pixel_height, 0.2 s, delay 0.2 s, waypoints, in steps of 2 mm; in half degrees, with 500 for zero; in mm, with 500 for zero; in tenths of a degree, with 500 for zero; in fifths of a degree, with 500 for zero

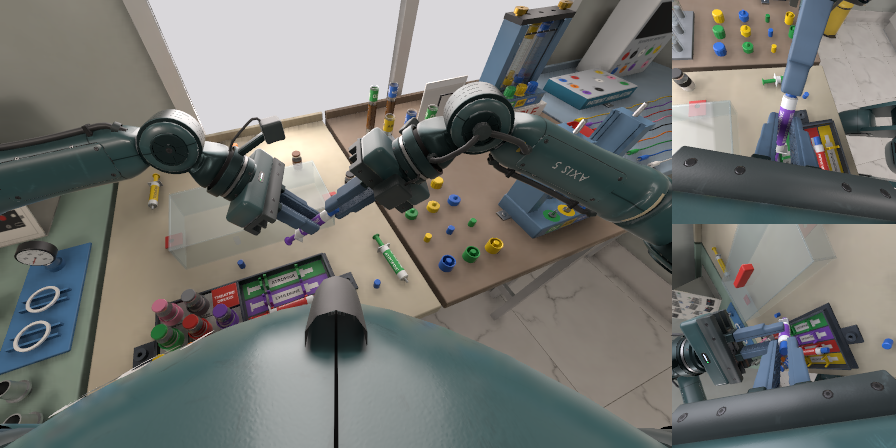R 3 307 273, -71 70 1, 70 71 0, 11. L -41 336 270, 70 71 1, 1 -1 -100, 15. Base. Head 0 52. Camera 1312, 0 79 62, 100 0 0

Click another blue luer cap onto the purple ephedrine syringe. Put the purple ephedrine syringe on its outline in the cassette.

R339205504501500500511 L309220487500500500485 B500500500 E500499
